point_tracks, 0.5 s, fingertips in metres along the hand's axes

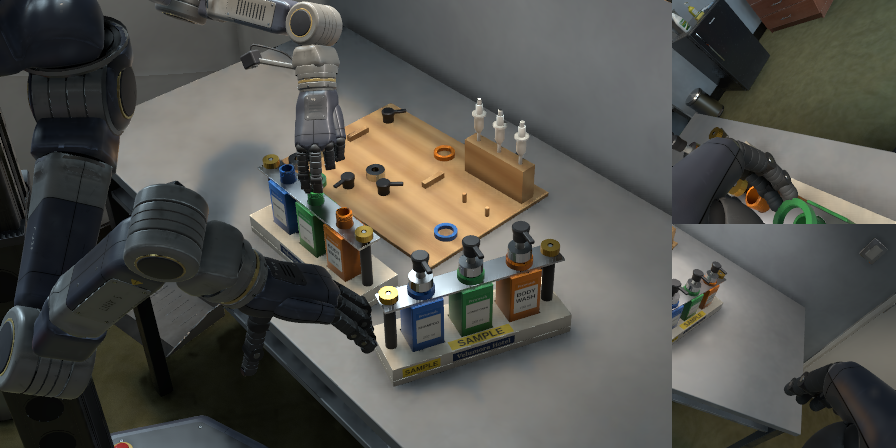R -34 126 1084, 7 77 63, 92 -29 26, 96, tips 15 -12 123, 21 106 124, 4 106 125, -13 107 122, -28 104 102. L -35 -75 1665, 7 77 63, 2 -63 78, 33, tips 15 -22 124, 24 -70 125, 6 -69 125, -10 -42 56, -22 -42 51. Base. Camera 1160, -7 -77 -63
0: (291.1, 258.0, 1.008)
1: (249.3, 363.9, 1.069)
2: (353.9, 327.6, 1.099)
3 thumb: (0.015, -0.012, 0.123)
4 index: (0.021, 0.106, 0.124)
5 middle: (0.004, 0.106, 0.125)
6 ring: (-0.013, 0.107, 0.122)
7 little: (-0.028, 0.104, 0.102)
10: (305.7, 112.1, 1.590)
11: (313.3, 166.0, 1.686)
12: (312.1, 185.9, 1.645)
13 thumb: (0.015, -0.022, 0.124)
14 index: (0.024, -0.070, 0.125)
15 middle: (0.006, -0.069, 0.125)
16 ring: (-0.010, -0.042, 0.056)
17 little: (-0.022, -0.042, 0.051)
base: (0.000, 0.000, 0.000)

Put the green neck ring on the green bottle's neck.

10: (306.3, 121.9, 1.603)
11: (313.6, 177.4, 1.693)
12: (312.8, 191.9, 1.663)
13 thumb: (0.016, -0.036, 0.121)
14 index: (0.023, -0.063, 0.124)
15 middle: (0.006, -0.063, 0.123)
16 ring: (-0.010, -0.042, 0.057)
17 little: (-0.021, -0.041, 0.051)
